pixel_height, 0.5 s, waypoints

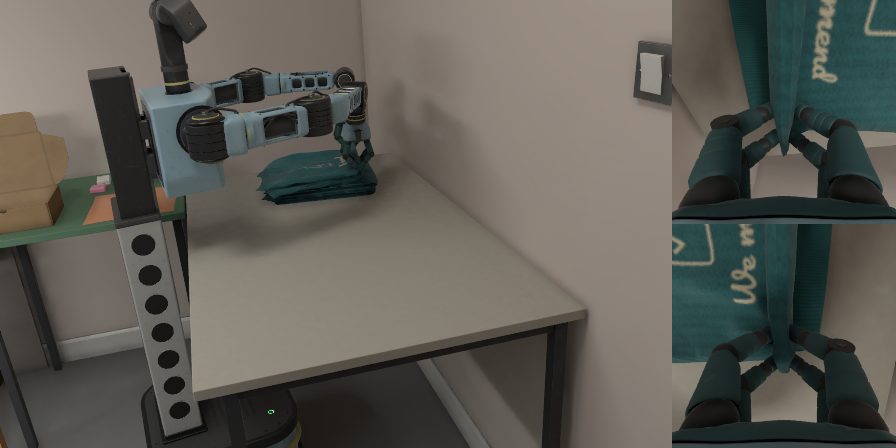R 20 547 1811, -2 99 16, 99 1 10, 2, tips 19 -11 129, 19 8 129, -19 9 129, -19 -9 129. L -1 546 2019, 0 100 4, -100 0 -10, 3, tips 18 10 128, 19 -9 128, -19 -9 129, -19 10 129. Base. Camera 643, -3 38 92, 100 9 0

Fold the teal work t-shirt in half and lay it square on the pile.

R362165084502500500498t500526484i500464471m500463470r500536472 L353147085501500499497t501475484i500536472m500536472r500463471 B500500500
